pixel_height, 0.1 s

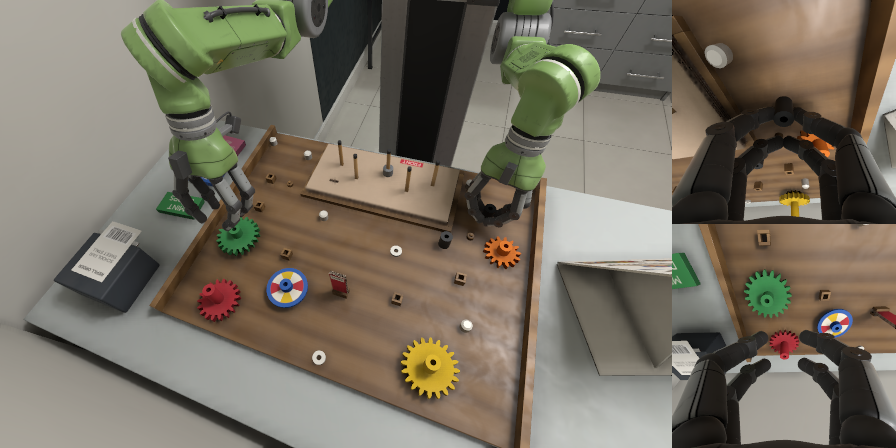R -234 439 319, -9 97 -24, 94 0 -35, 34, tips 18 -25 146, 18 25 146, -18 24 146, -18 -24 146. L 241 553 364, -15 97 -21, 81 0 -58, 16, tips 18 15 146, 18 -16 146, -18 -7 143, -18 6 143. Base. Camera 596, -8 84 54, 100 9 0

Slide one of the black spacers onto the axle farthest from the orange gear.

R219212157t500500500i500500500m500501500r500500500 L486213043500500500485t500491497i500512496m500504498r500496498 B500500500
